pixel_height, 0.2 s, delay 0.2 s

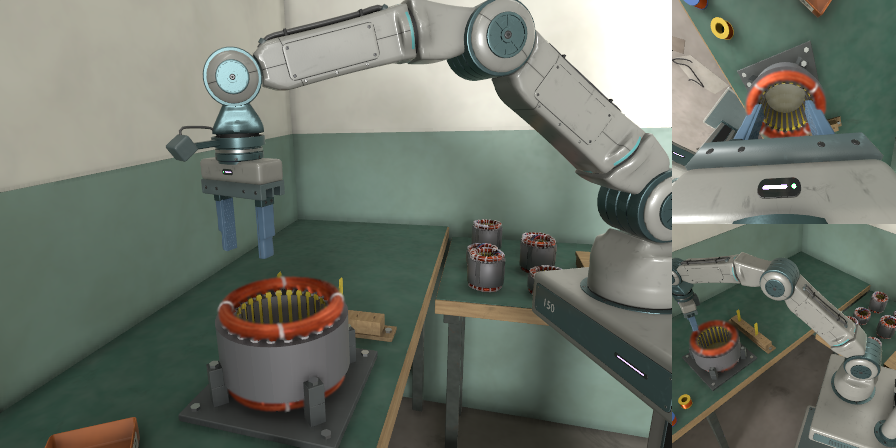R -133 191 601, -1 100 0, -84 -1 55, 60. Base. Camera 459, -1 27 96, 100 4 0

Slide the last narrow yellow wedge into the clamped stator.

done
